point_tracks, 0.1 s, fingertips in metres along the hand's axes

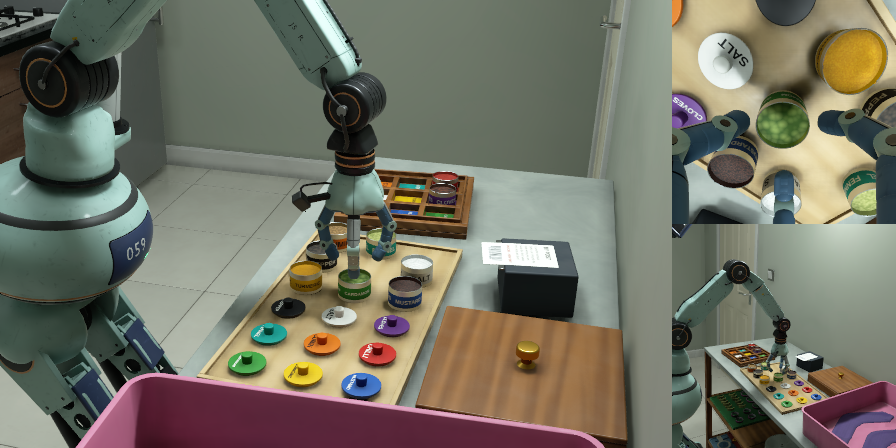R 29 53 1321, 1 91 42, 6 -42 90, 62, tips 0 -39 147, 34 19 146, -34 20 146. Base. Camera 1484, 0 -91 -42
0: (353.9, 185.7, 1.271)
1: (352.8, 269.3, 1.285)
2: (354.8, 245.2, 1.358)
3 thumb: (0.000, -0.039, 0.147)
4 index: (0.034, 0.019, 0.146)
5 middle: (-0.034, 0.020, 0.146)
base: (0.000, 0.000, 0.000)

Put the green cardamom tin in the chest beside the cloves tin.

0: (353.9, 188.8, 1.273)
1: (352.7, 272.3, 1.287)
2: (354.8, 248.0, 1.361)
3 thumb: (0.000, -0.039, 0.146)
4 index: (0.034, 0.020, 0.146)
